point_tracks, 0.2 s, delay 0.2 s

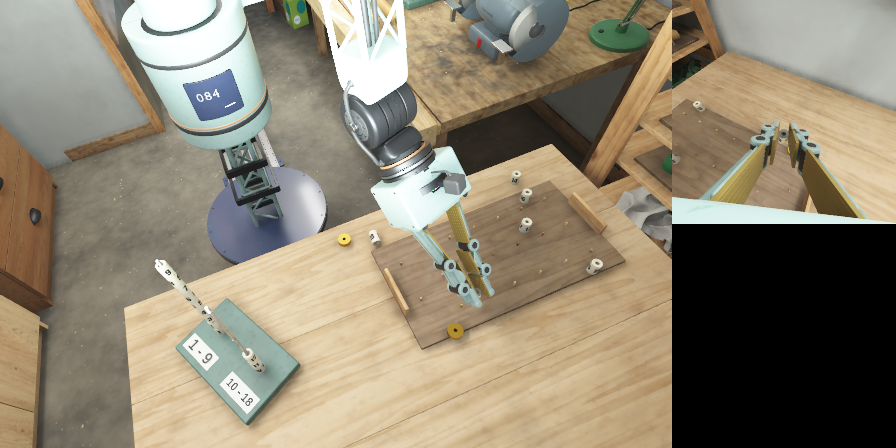R 235 109 706, 51 82 27, -77 57 -29, 17. Camera 805, -12 -57 -81
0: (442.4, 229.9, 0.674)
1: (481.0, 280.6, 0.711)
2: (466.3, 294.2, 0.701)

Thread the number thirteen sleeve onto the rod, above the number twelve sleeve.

0: (397.1, 217.9, 0.629)
1: (431.3, 281.6, 0.660)
2: (421.0, 287.9, 0.656)
